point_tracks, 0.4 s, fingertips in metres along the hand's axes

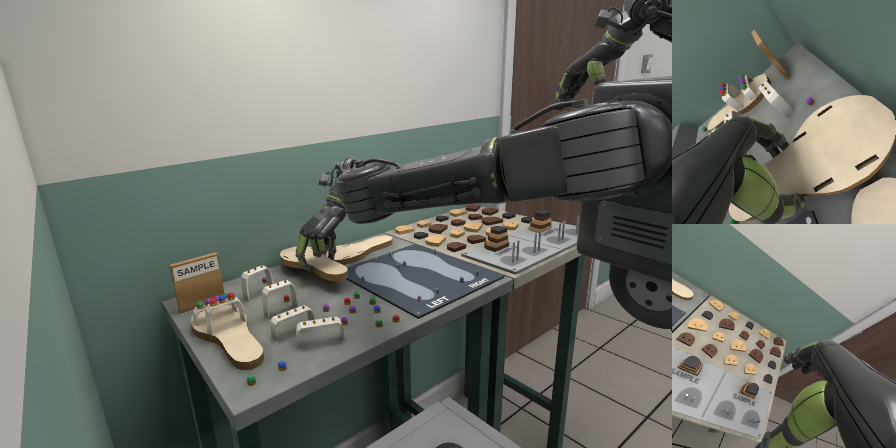R 573 -279 978, 7 95 30, -44 -24 86, 96, tips 15 -12 123, 21 106 124, 4 106 125, -13 107 122, -28 104 102. L -41 87 1000, 7 95 32, 82 -24 52, 51, tips 15 -13 125, 24 -80 126, 6 -79 125, -10 -40 60, -21 -40 55. Camera 424, -7 -95 -30
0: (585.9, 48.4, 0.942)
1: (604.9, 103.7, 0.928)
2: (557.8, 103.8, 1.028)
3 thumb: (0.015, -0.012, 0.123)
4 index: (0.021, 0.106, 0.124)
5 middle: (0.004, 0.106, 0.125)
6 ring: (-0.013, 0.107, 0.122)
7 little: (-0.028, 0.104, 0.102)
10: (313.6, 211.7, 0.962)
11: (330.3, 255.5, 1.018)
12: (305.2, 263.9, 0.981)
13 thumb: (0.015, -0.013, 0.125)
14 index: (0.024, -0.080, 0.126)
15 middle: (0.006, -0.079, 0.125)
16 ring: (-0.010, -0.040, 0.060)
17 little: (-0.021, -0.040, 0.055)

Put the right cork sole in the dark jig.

0: (586.1, 48.6, 0.942)
1: (605.1, 103.9, 0.928)
2: (558.0, 104.0, 1.028)
10: (356.8, 204.2, 0.959)
11: (368.9, 249.4, 1.012)
12: (350.1, 255.9, 0.983)
13 thumb: (0.019, -0.059, 0.109)
14 index: (0.022, -0.057, 0.121)
15 middle: (0.005, -0.054, 0.117)
16 ring: (-0.010, -0.041, 0.057)
17 little: (-0.021, -0.041, 0.053)
